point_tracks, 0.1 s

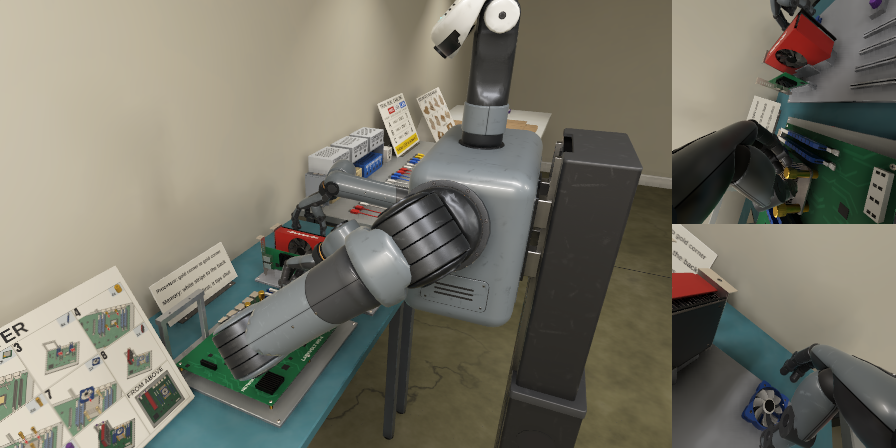R -83 16 1480, 0 91 42, -89 -19 41, 76, tips 17 0 123, 28 93 125, 6 93 125, -13 41 67. L -96 176 1084, -36 92 15, 62 36 -70, 18, tips 17 -30 123, 25 -64 124, 6 -64 125, -13 -41 63. Base. Camera 702, 0 -90 -43
0: (307.8, 192.6, 1.430)
1: (322.1, 231.0, 1.461)
2: (295.7, 225.2, 1.500)
3: (0.017, 0.000, 0.123)
4: (0.028, 0.093, 0.125)
5: (0.006, 0.093, 0.125)
6: (-0.013, 0.041, 0.067)
10: (311.7, 251.8, 1.066)
11: (298.0, 302.9, 1.071)
12: (289.0, 295.3, 1.097)
13: (0.017, -0.030, 0.123)
14: (0.025, -0.064, 0.124)
15: (0.006, -0.064, 0.125)
16: (-0.013, -0.041, 0.063)
base: (0.000, 0.000, 0.000)

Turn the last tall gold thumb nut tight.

3: (0.016, 0.000, 0.124)
10: (311.9, 251.6, 1.066)
11: (298.1, 302.7, 1.071)
12: (289.1, 295.0, 1.098)
14: (0.025, -0.063, 0.124)
16: (-0.013, -0.041, 0.066)
